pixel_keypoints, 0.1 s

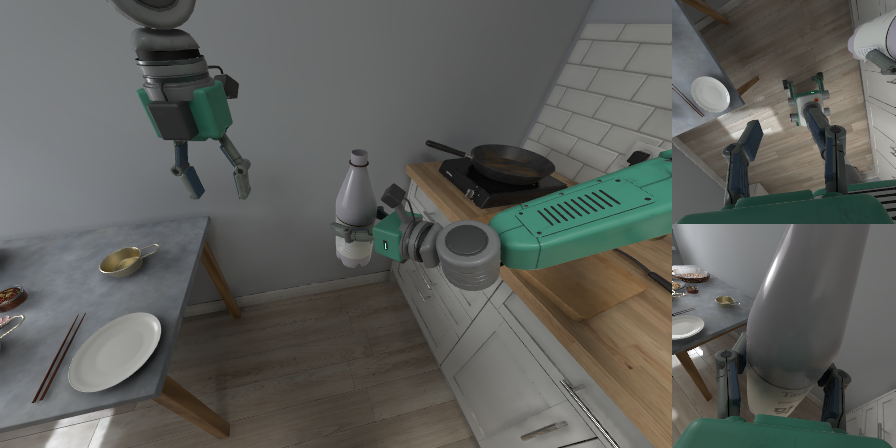R 29 -10 472, -68 -24 69, 71 -46 54, 70. L -168 -50 348, 0 76 65, 100 0 0, 56. Base. Head 0 40. Camera 676, 0 -76 -65

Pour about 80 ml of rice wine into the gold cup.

R567515500499505503527477497 L350312503410447502358447502 B474481553 E501500
